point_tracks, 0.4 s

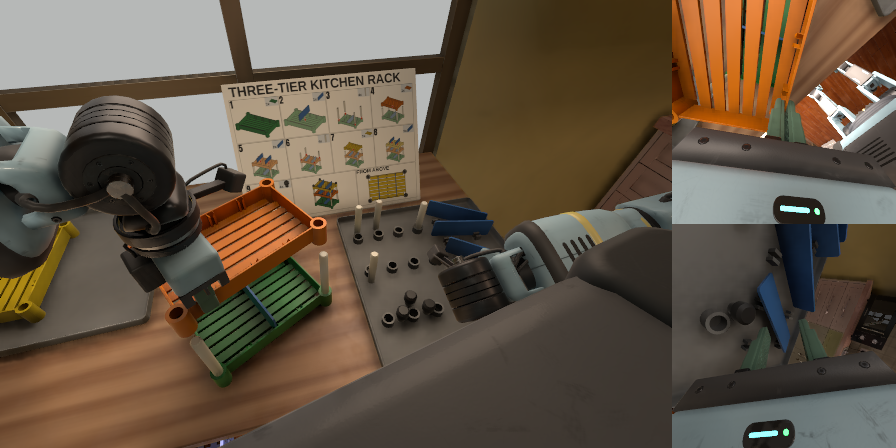R 300 109 577, 57 11 81, 32 -94 -10, 41. L -162 94 385, 0 70 71, 68 52 -52, 2. Base. Camera 545, 0 -70 -71
0: (483.2, 284.9, 0.480)
1: (488.8, 296.1, 0.580)
2: (500.9, 266.2, 0.574)
10: (167.8, 232.5, 0.300)
11: (209.4, 303.6, 0.379)
12: (201.1, 292.2, 0.391)
base: (0.000, 0.000, 0.000)

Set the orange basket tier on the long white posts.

0: (483.0, 284.6, 0.480)
1: (488.5, 295.9, 0.580)
2: (500.6, 266.0, 0.574)
10: (172.7, 240.7, 0.301)
11: (212.8, 308.6, 0.382)
12: (205.4, 297.7, 0.392)
